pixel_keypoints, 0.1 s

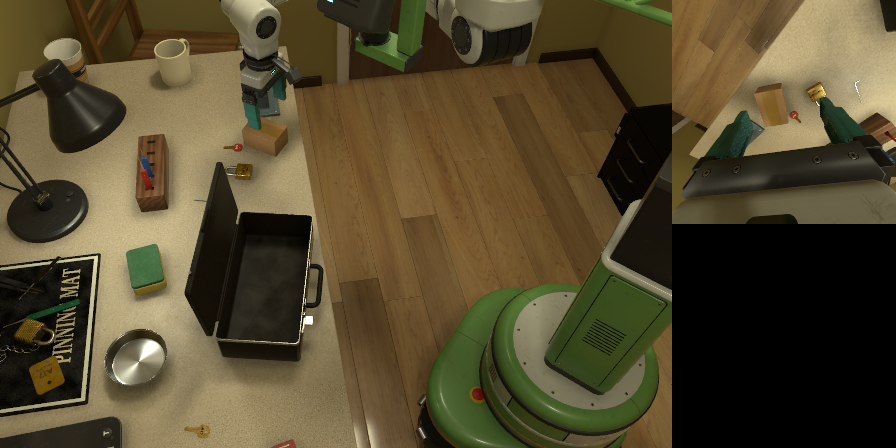R -149 -252 1349, 1 61 80, -46 71 -54, 94. Camera 1876, 0 -61 -79

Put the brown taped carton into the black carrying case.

R421259537440301534414347536
